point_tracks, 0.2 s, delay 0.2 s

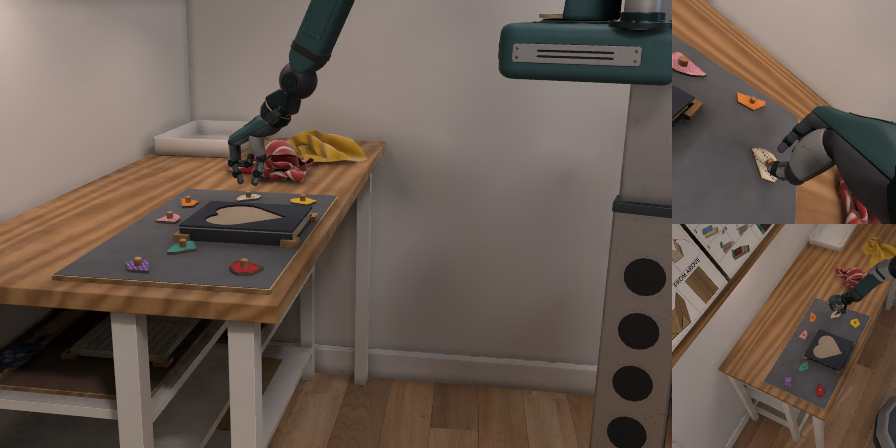R -185 -95 1672, -1 96 26, -90 -12 42, 8, tips 15 30 124, 15 63 125, 7 43 74. Camera 1207, 1 -96 -26
0: (245.1, 120.1, 1.641)
1: (252.1, 178.2, 1.666)
2: (240.5, 176.8, 1.678)
3: (0.015, 0.030, 0.124)
4: (0.015, 0.063, 0.125)
5: (0.007, 0.043, 0.074)

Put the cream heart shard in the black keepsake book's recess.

0: (245.9, 126.6, 1.647)
1: (252.9, 184.4, 1.673)
2: (241.2, 183.0, 1.685)
